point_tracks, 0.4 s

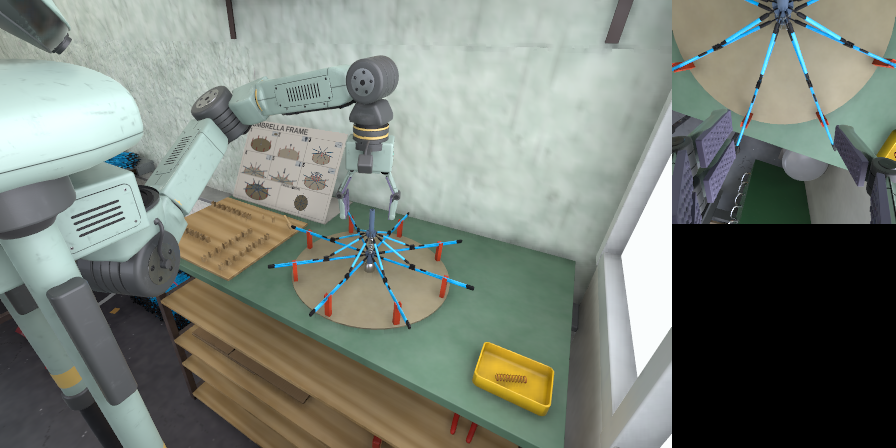R 65 -28 691, 2 86 52, 98 9 -18, 82. Base. Camera 562, -1 -87 -50
0: (369.0, 151.9, 0.629)
1: (342.1, 207.2, 0.700)
2: (392.7, 211.3, 0.682)
base: (0.000, 0.000, 0.000)

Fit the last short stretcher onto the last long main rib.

0: (370.1, 153.4, 0.630)
1: (340.7, 209.2, 0.699)
2: (395.4, 213.2, 0.681)
